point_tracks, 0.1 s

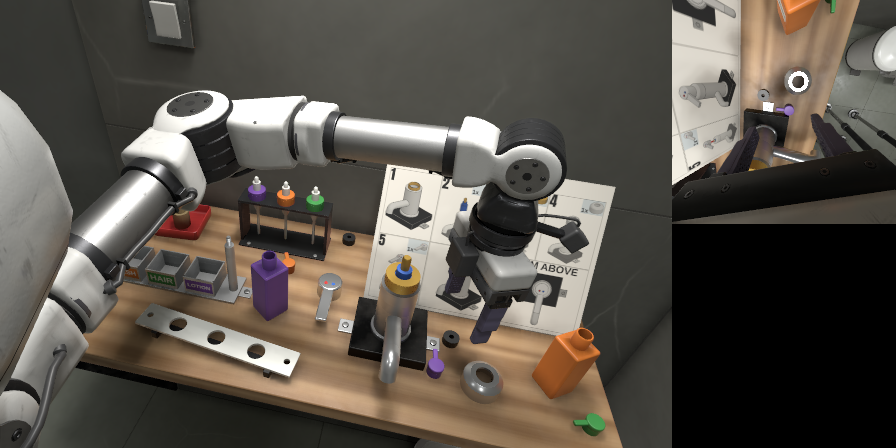R 171 110 568, -8 78 62, 19 63 -76, 73. Base. Camera 557, 8 -78 -62
0: (494.5, 237.8, 0.493)
1: (451.9, 281.5, 0.603)
2: (481.5, 336.8, 0.533)
base: (0.000, 0.000, 0.000)

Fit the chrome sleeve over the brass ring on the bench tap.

0: (517.2, 273.1, 0.500)
1: (468.1, 310.4, 0.609)
2: (505.9, 367.7, 0.541)
